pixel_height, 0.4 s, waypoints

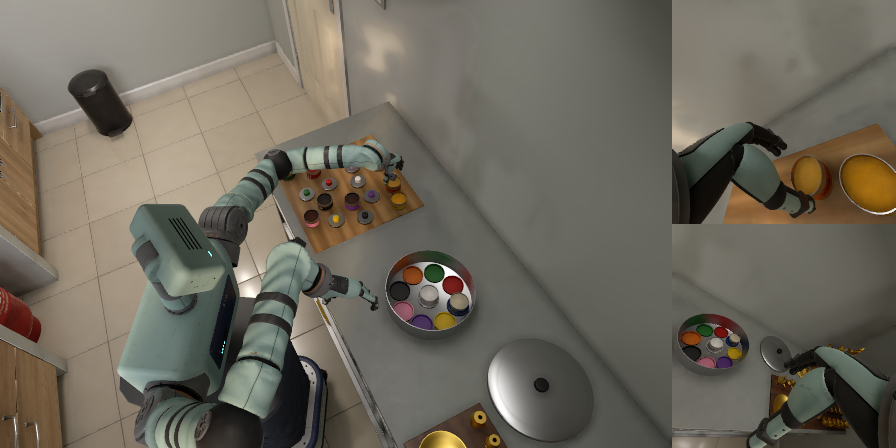R -53 865 391, 0 100 0, 100 0 -8, 81, tips 13 -10 103, 18 89 104, 3 90 105. L 83 1151 970, 0 100 0, -61 0 -79, 64, tips 13 -1 104, 17 -78 105, 3 -78 105. Base. Camera 1232, -8 82 56, 100 9 0

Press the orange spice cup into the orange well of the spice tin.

R348301368500500500500 L392180047500501500489t500491500i500505500m500503500 B500500500
